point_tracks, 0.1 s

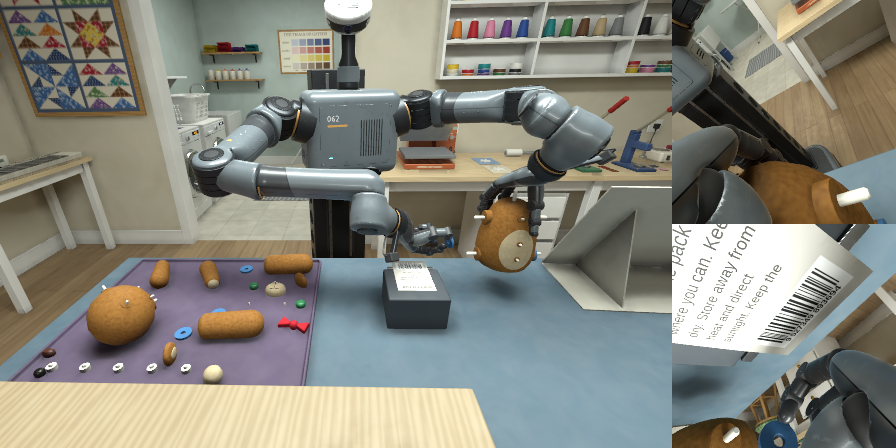R 259 37 748, 100 0 1, 0 38 93, 13, tips 16 26 108, 26 64 109, 6 45 64, -14 43 57. L 385 -9 711, 1 91 41, 32 38 -87, 96, tips 17 9 123, 29 -102 124, 6 -104 126, -17 -98 122. Base. Camera 469, -2 -91 -42
0: (395.5, 239.2, 0.748)
1: (450.0, 236.8, 0.733)
2: (445.4, 241.5, 0.763)
3: (0.016, 0.026, 0.108)
4: (0.026, 0.064, 0.109)
5: (0.006, 0.045, 0.064)
6: (-0.014, 0.043, 0.057)
10: (523.8, 164.5, 0.663)
11: (533.6, 229.3, 0.661)
12: (491.8, 209.5, 0.761)
13: (0.017, 0.009, 0.123)
14: (0.029, -0.102, 0.124)
15: (0.006, -0.104, 0.126)
16: (-0.017, -0.098, 0.122)
base: (0.000, 0.000, 0.000)

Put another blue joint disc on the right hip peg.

0: (402.1, 243.9, 0.757)
1: (455.7, 243.4, 0.744)
2: (453.0, 246.0, 0.762)
3: (0.019, 0.038, 0.103)
4: (0.025, 0.053, 0.104)
6: (-0.013, 0.043, 0.057)
10: (523.7, 163.5, 0.662)
11: (530.5, 227.0, 0.667)
12: (493.9, 209.8, 0.755)
13: (0.020, -0.042, 0.123)
14: (0.033, -0.072, 0.126)
15: (0.003, -0.080, 0.126)
16: (-0.023, -0.092, 0.123)
